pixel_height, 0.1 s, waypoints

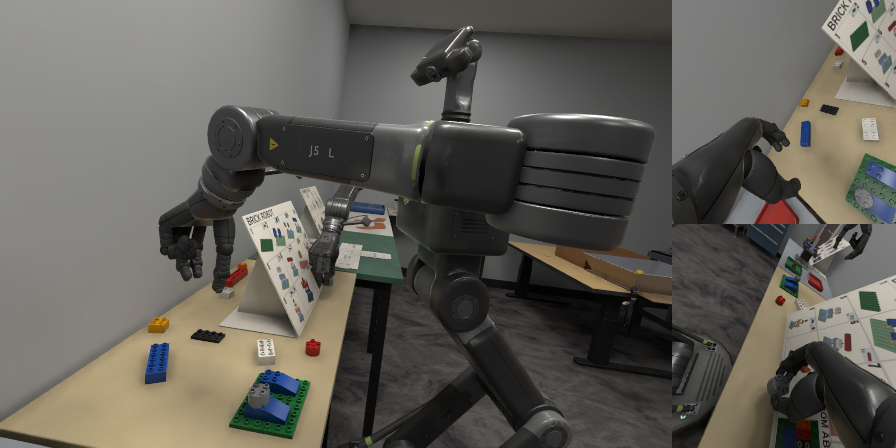R 7 326 961, 5 100 -1, -35 1 -94, 24, tips 15 26 124, 24 66 125, 6 64 125, -10 40 60, -21 40 55. L -173 172 467, 0 100 0, 80 0 -60, 49, tips 15 -14 124, 24 -79 126, 7 -79 125, -10 -40 66, -21 -39 59. Base. Camera 390, 2 16 99, 100 -10 0

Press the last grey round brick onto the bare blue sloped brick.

R312291082501489502485t503532488i498482494m500486494r499502497l500501497 L203276218500500499500t500500500i500501500m500501500r500500499l500500500 B500500500
